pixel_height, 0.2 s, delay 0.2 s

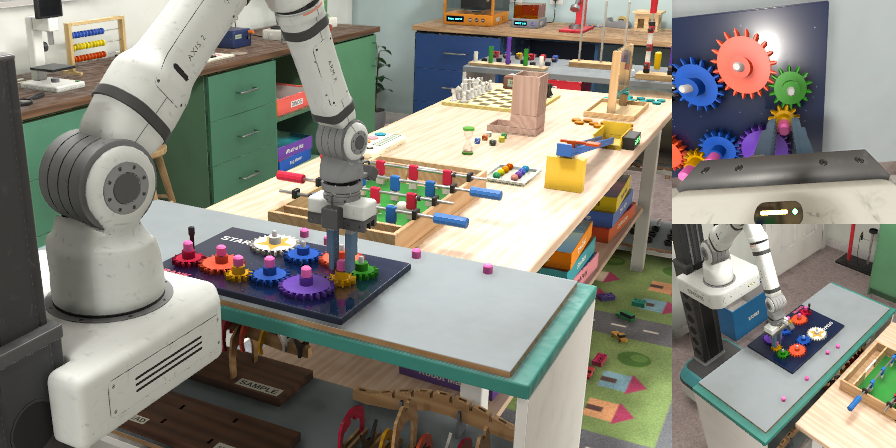R 11 573 1399, 0 100 1, 87 0 -49, 21. Base. Camera 637, 0 34 94, 100 0 0

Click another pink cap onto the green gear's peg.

R341257074500500500506 B500500500
